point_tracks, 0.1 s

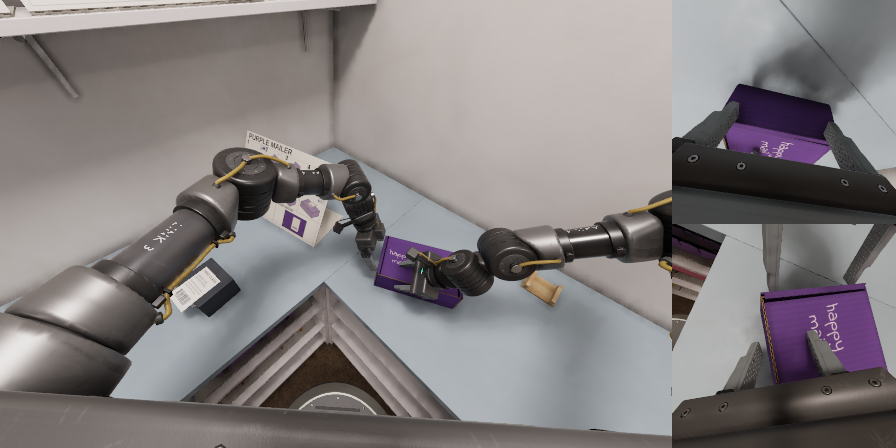R 191 151 652, -39 24 89, 30 -88 37, 58. L 130 89 713, 35 71 61, 31 -70 64, 110. Base. Head 3 48. Camera 664, 0 -67 -74
0: (432.8, 273.3, 0.545)
1: (398.1, 288.2, 0.637)
2: (403.2, 262.3, 0.666)
10: (365.5, 224.4, 0.640)
11: (379.5, 235.8, 0.755)
12: (371.6, 267.9, 0.672)
base: (0.000, 0.000, 0.000)
head: (0.052, 0.838)

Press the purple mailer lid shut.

0: (439.0, 276.5, 0.541)
1: (403.2, 290.7, 0.634)
2: (409.0, 264.9, 0.663)
10: (372.2, 225.5, 0.639)
11: (385.7, 237.3, 0.752)
12: (377.0, 269.3, 0.670)
base: (0.000, 0.000, 0.022)
